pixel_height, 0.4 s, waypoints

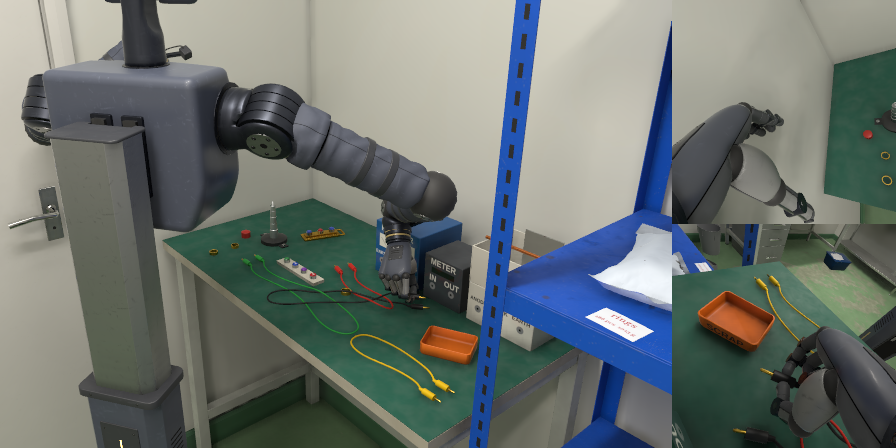R 177 731 1261, 28 95 -9, -34 1 -94, 1, tips 18 35 106, 18 58 107, 6 45 63, -10 42 56, -22 42 51. L -424 382 1674, 0 100 0, -29 0 -96, 96, tips 15 12 123, 21 -106 124, 4 -106 125, -13 -107 122, -28 -104 102. Base. Camera 785, 0 39 92, 100 0 0

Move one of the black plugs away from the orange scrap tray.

R396297063500546500499t500505498i501494497m500499501r499500500l500500500 L178110403 B500500500
